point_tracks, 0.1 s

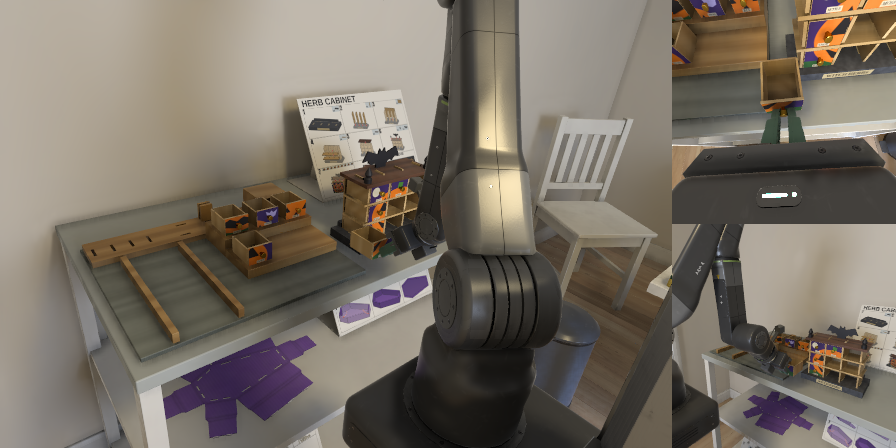R 111 55 968, -49 35 80, 78 -23 58, 10. Base. Camera 547, 7 -89 -45
0: (423.9, 229.7, 0.872)
1: (382.3, 250.9, 0.960)
2: (392.5, 247.1, 0.977)
base: (0.000, 0.000, 0.000)

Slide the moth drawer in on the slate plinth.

0: (442.7, 225.0, 0.906)
1: (402.5, 245.3, 0.996)
2: (409.0, 242.9, 1.008)
